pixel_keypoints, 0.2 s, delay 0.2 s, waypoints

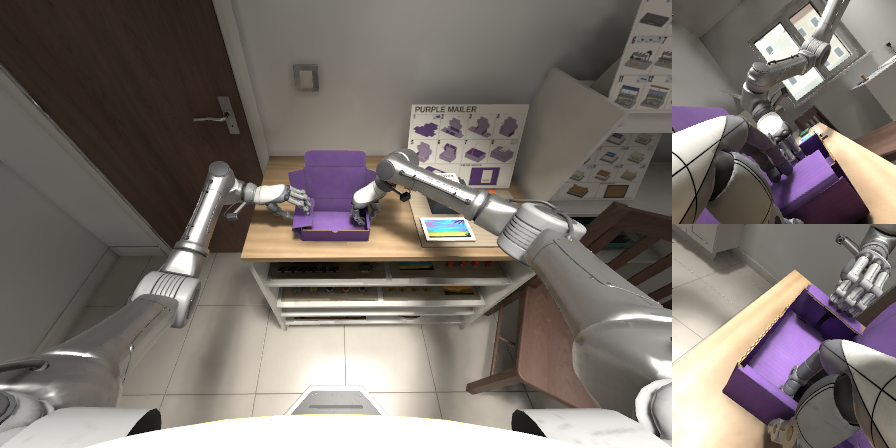R 103 -12 820, 14 63 77, -99 11 9, 5, tips 17 41 133, 24 62 134, 7 62 134, -11 61 131. L -120 -32 785, 61 50 61, -79 40 46, 47, tips 13 -19 134, 25 -82 135, 7 -83 135, -12 -84 132. Base. Head 0 50. Camera 1471, 0 -64 -77

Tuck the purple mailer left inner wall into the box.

R527457504531494504526495503t503520493i498488495m500497499r500498500 L450446483458488495479479508t499502500i500498500m500499500r500500500 B500500500 E501500
